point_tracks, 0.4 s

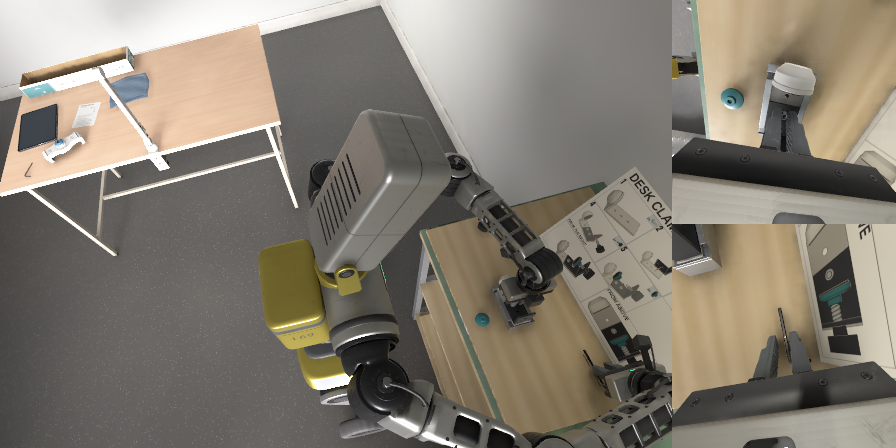R 618 335 940, 0 11 99, 96 -26 2, 17. L 458 194 1035, 12 51 85, 97 -26 2, 9. Base. Camera 1106, -11 -50 -86
0: (641.6, 382.9, 0.821)
1: (595.4, 370.4, 0.940)
2: (610.5, 366.0, 0.941)
10: (529.1, 281.2, 0.933)
11: (520.9, 298.0, 1.035)
12: (510.0, 300.9, 1.035)
base: (0.000, 0.000, 0.000)

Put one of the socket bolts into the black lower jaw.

0: (641.7, 382.8, 0.821)
1: (595.4, 370.4, 0.940)
2: (610.5, 366.0, 0.941)
10: (528.7, 281.4, 0.934)
11: (518.6, 298.2, 1.037)
12: (511.1, 300.2, 1.037)
base: (0.000, 0.000, 0.001)
